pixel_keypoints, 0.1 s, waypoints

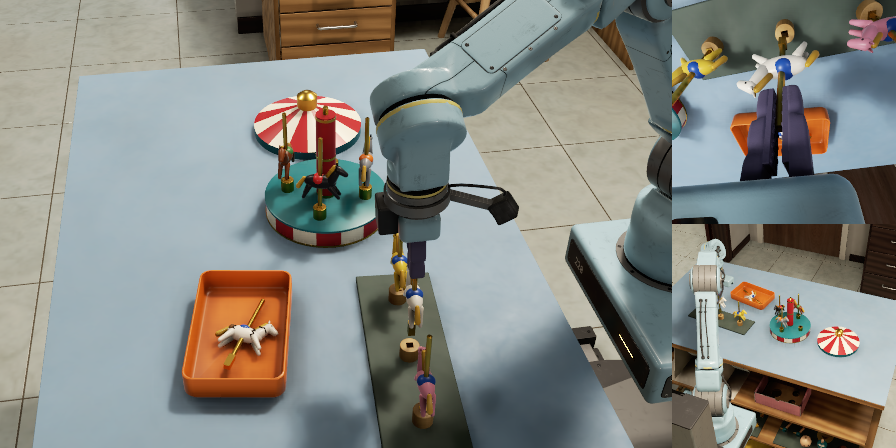R 90 45 980, 5 78 63, 9 62 -78, 4. Camera 1622, 0 -78 -62

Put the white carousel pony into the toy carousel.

R587376506584500504588516508
